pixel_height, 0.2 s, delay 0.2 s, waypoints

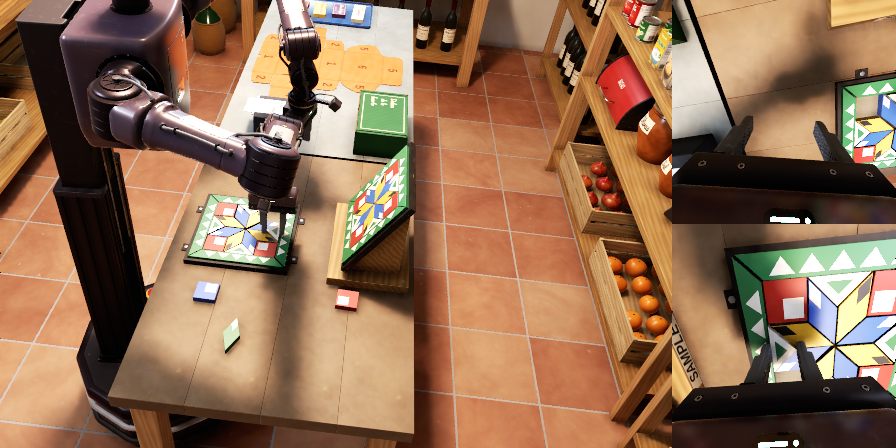R -77 1040 1112, 0 100 -1, -100 0 9, 33. L -24 951 1342, 0 100 0, -34 0 -94, 80. Base. Camera 1073, 5 67 74, 100 -7 0

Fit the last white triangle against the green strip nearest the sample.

R272227033500500500507 L299144123 B499500500
